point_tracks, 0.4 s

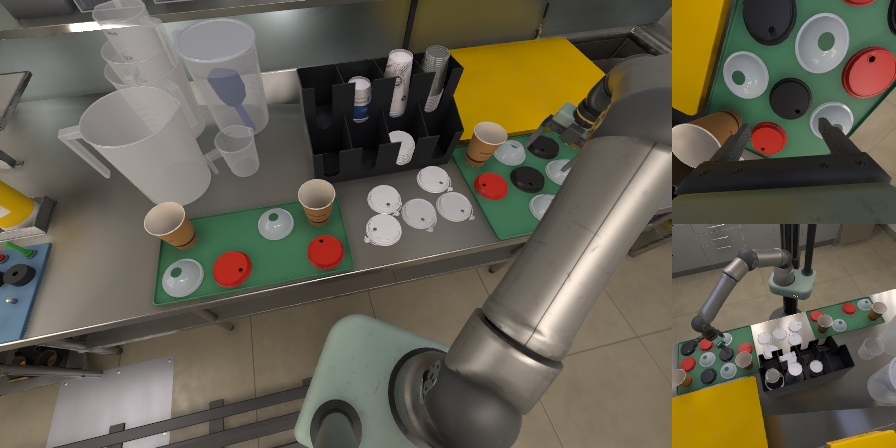R 556 -183 743, -6 45 89, 70 66 -28, 98. Base. Head 20 60. Camera 672, 0 -50 -87
0: (585.6, 117.8, 0.636)
1: (526.7, 140.5, 0.759)
2: (567.5, 166.7, 0.727)
base: (0.000, 0.000, 0.000)
head: (0.355, 1.052)

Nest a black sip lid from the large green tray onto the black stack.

0: (578.5, 131.7, 0.673)
1: (523.6, 151.5, 0.796)
2: (562.7, 176.4, 0.764)
